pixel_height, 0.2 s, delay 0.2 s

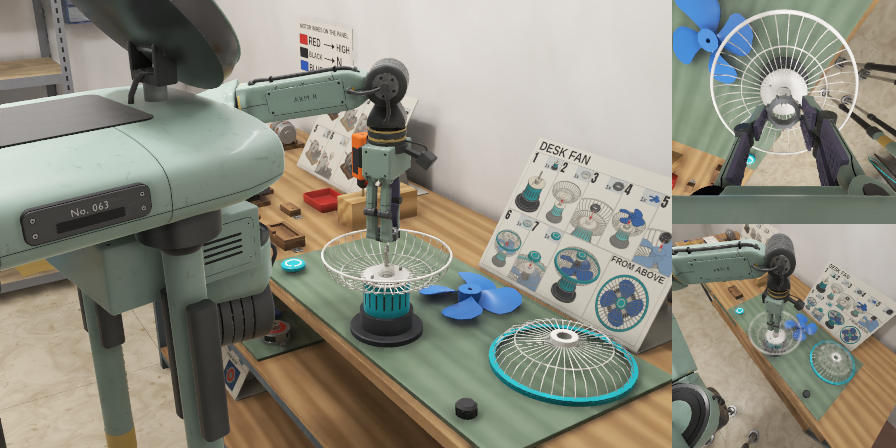R 77 490 1219, 0 100 0, -49 0 -87, 44. Base. Camera 704, -1 37 93, 100 2 0

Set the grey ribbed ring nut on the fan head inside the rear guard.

R386228206497500498489 B500500500
